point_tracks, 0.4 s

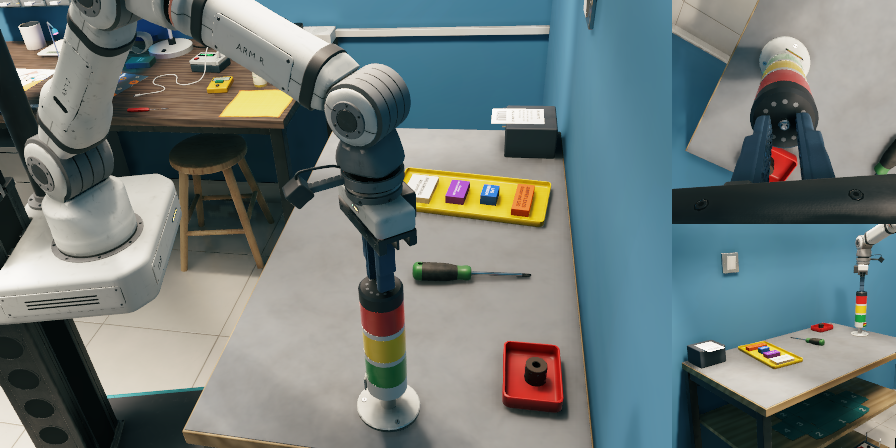R 54 62 793, 10 82 56, -39 -49 78, 18. Camera 748, -9 -82 -57
0: (373.0, 190.2, 0.725)
1: (386.4, 282.5, 0.778)
2: (372.5, 265.1, 0.808)

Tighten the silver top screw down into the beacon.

0: (373.2, 192.0, 0.727)
1: (383.3, 279.9, 0.786)
2: (376.0, 270.6, 0.802)
